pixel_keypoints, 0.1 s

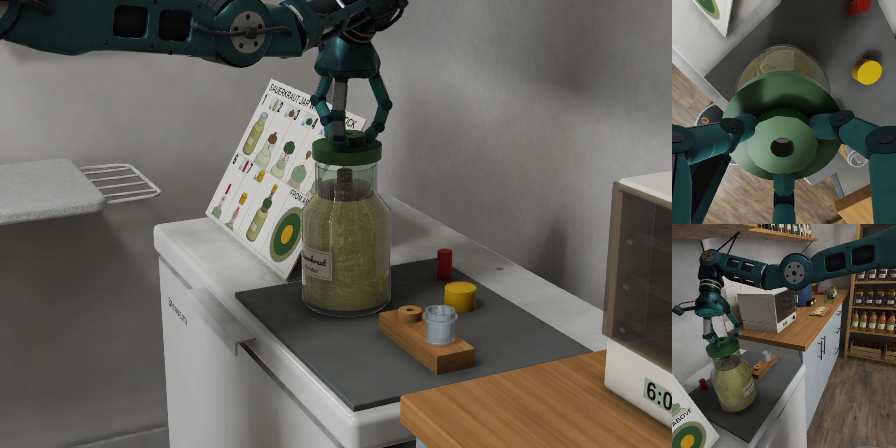R 18 -134 1655, 0 95 32, 72 22 -66, 46, tips 0 -32 151, 27 15 151, -27 15 151. Base. Camera 663, -1 -95 -31

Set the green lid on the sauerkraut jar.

R511249500498362497523371503t500530485i470477480m530477481 B500500500
